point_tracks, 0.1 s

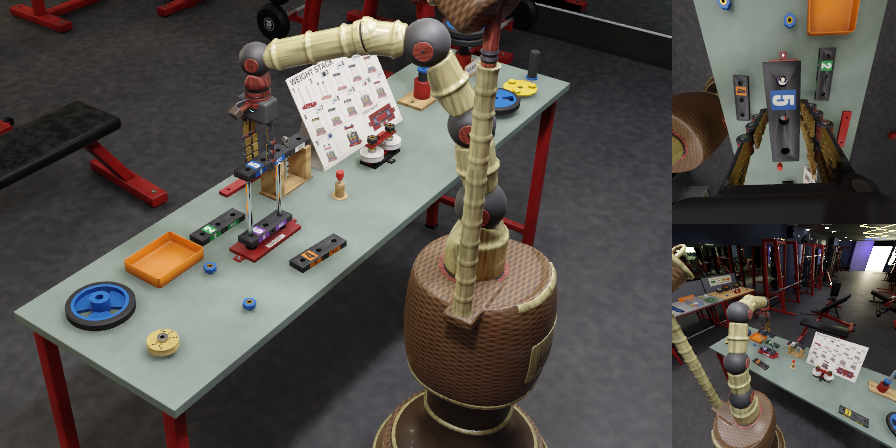R -193 -166 2355, -1 82 57, -81 -34 48, 49. Base. Camera 1463, 1 -82 -57
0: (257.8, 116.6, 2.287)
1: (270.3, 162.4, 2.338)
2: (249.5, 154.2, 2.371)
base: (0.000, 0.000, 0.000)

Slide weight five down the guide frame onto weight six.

0: (258.1, 122.7, 2.296)
1: (268.9, 167.4, 2.350)
2: (251.4, 160.5, 2.378)
